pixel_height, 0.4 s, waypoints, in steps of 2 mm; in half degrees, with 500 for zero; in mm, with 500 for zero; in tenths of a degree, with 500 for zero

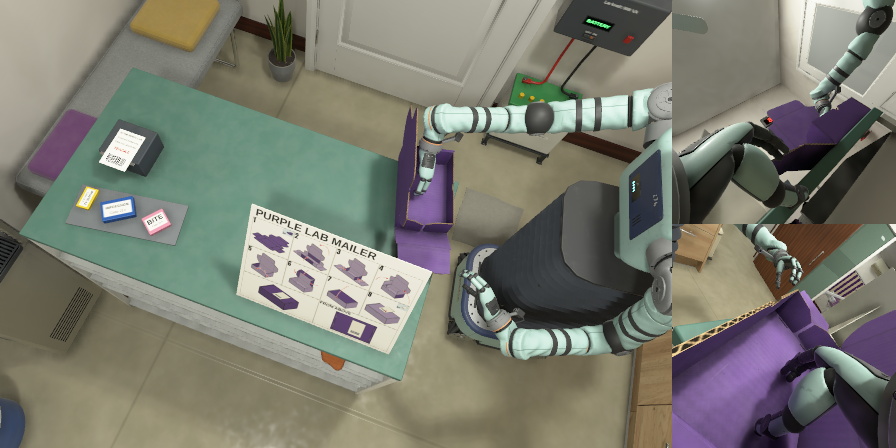R 337 1206 635, -10 100 1, -15 -1 -99, 59, tips 12 2 104, 17 74 105, 4 73 105. L 444 1201 339, -55 49 68, 31 87 -38, 45, tips 12 -11 104, 18 -68 105, 3 -68 105. Base. Camera 2101, 7 92 38, 100 -8 0

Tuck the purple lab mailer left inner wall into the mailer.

R417183440501499499486t501504501i501499501m500500500 L450279440509499508505t500503500i500499500m500497500 B500500499
